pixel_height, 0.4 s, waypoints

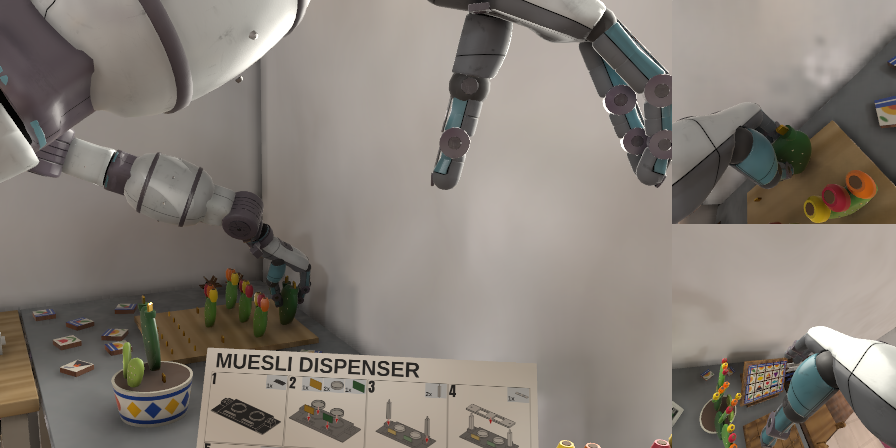R 153 69 550, 10 99 -3, 95 -10 -28, 119, tips 21 -14 152, 30 130 154, 6 130 155. L -114 548 1710, -12 96 25, -91 0 -42, 12, tips 21 -42 153, 34 -75 155, 9 -74 154. Camera 629, 0 21 98, 100 -1 0

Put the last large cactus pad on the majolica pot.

R541161560500499501500t500500500i500500500m500500500 L284277141500501501488t501489497i499505498m500504498
